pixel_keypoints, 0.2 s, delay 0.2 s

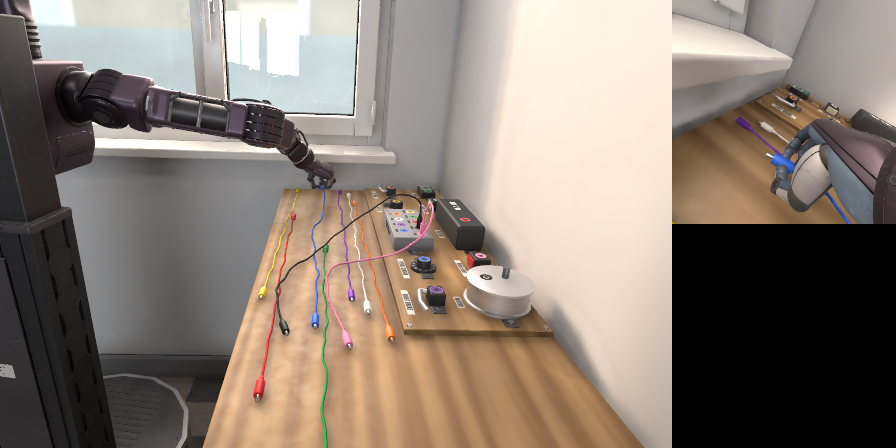R -40 -105 1324, 0 78 63, 99 -7 9, 0, tips 14 30 89, 15 48 91, 5 37 54, -8 35 48, -18 35 43. Base. Camera 420, 3 -93 -36

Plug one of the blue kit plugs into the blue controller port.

R497387447503452414509450417t504525482i506476480m500501499r500500500l500500500 B500500500
